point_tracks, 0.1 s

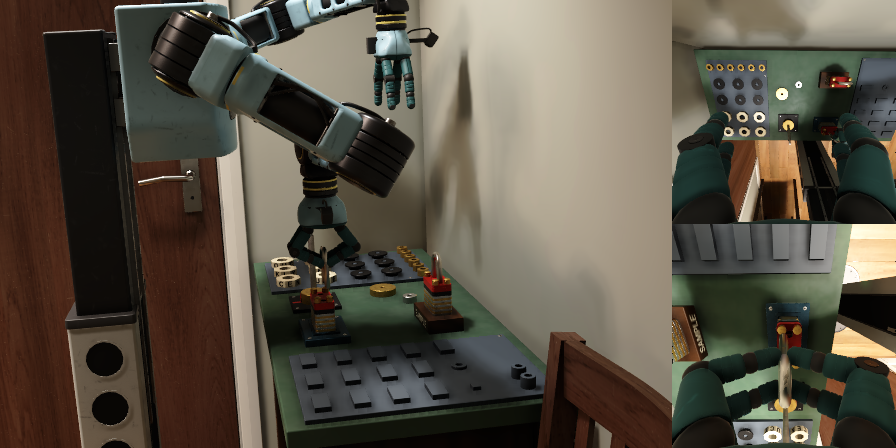R -19 81 1453, 5 98 21, -99 8 -13, 3, tips 19 -9 107, 19 10 108, -19 10 107, -19 -9 107. L 113 -241 1622, 5 98 21, 14 20 -97, 112, tips 19 66 131, 19 -66 131, -19 -66 131, -19 66 131. Base. Camera 1305, -5 -98 -21
0: (320.1, 201.7, 1.428)
1: (330.4, 268.4, 1.455)
2: (317.5, 269.6, 1.452)
3: (0.019, -0.009, 0.107)
4: (0.019, 0.010, 0.108)
5: (-0.019, 0.010, 0.107)
6: (-0.019, -0.009, 0.107)
10: (390.7, 36.6, 1.597)
11: (400.4, 101.5, 1.558)
12: (386.1, 97.7, 1.686)
13: (0.019, 0.066, 0.131)
14: (0.019, -0.066, 0.131)
15: (-0.019, -0.066, 0.131)
16: (-0.019, 0.066, 0.131)
base: (0.000, 0.000, 0.000)

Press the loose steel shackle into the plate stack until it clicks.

0: (315.4, 203.1, 1.436)
1: (325.1, 269.4, 1.463)
2: (313.8, 270.5, 1.460)
3: (0.019, 0.001, 0.099)
4: (0.019, -0.007, 0.092)
5: (-0.019, -0.007, 0.093)
6: (-0.019, 0.007, 0.093)
